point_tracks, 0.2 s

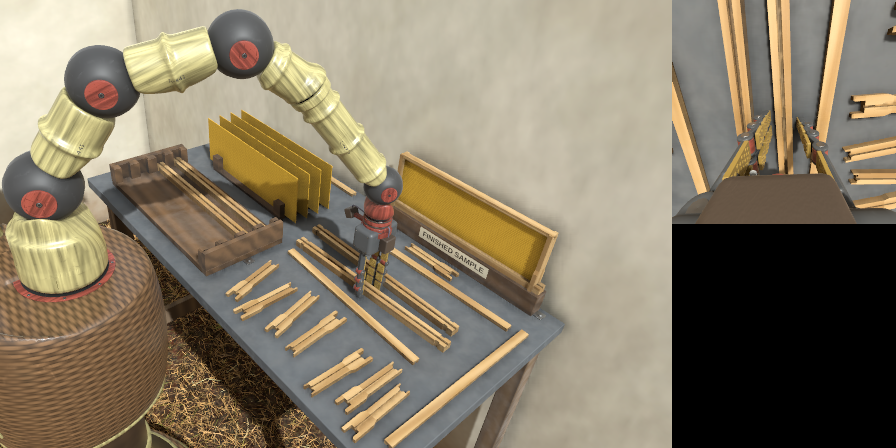R 74 145 1322, -9 81 57, -71 35 -61, 41. Base. Camera 895, 8 -81 -58
0: (372.5, 243.8, 1.253)
1: (374.7, 278.5, 1.341)
2: (357.2, 289.3, 1.303)
base: (0.000, 0.000, 0.000)

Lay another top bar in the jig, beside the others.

0: (372.4, 243.7, 1.253)
1: (370.8, 280.9, 1.332)
2: (361.3, 286.7, 1.312)
